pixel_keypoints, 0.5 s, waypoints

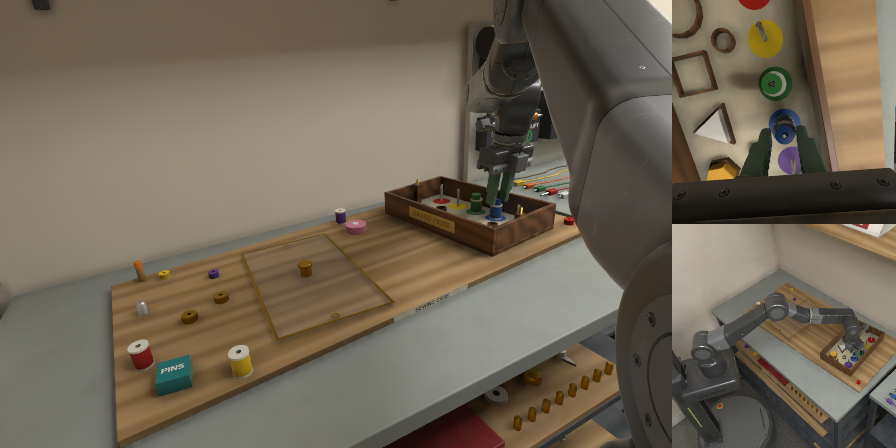R 366 -60 877, 3 87 50, 91 -23 35, 27. Base. Camera 381, -9 -92 -38

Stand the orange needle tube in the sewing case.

R659358477640440477659434481 B500500500
